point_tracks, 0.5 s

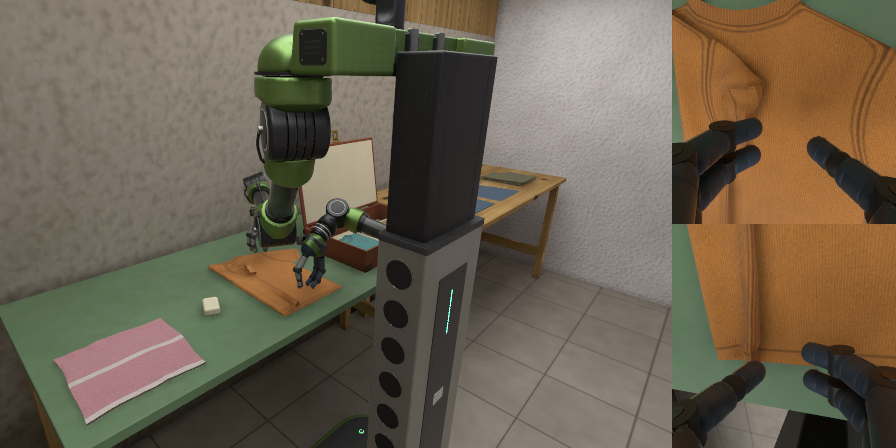R -92 179 1233, -23 97 12, 64 6 77, 27, tips 0 -23 146, 12 22 147, -12 21 147. L -276 85 1463, -22 97 12, 65 5 76, 34, tips 0 26 146, 12 -25 147, -12 -25 147. Base. Camera 665, 2 -94 -35
0: (313.8, 243.8, 1.219)
1: (299.7, 281.8, 1.215)
2: (310.4, 281.0, 1.251)
3: (0.000, -0.023, 0.146)
4: (0.012, 0.022, 0.147)
5: (-0.012, 0.021, 0.147)
10: (265.6, 214.3, 1.448)
11: (264.7, 246.4, 1.484)
12: (253.0, 246.2, 1.443)
13: (0.000, 0.026, 0.146)
14: (0.012, -0.025, 0.147)
15: (-0.012, -0.025, 0.147)
base: (0.000, 0.000, 0.000)

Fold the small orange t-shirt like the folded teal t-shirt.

0: (319.7, 233.2, 1.227)
1: (311.7, 271.3, 1.244)
2: (322.2, 267.8, 1.278)
3: (0.000, -0.022, 0.145)
4: (0.012, 0.021, 0.147)
10: (268.1, 206.2, 1.449)
11: (272.5, 236.6, 1.501)
12: (260.8, 239.0, 1.462)
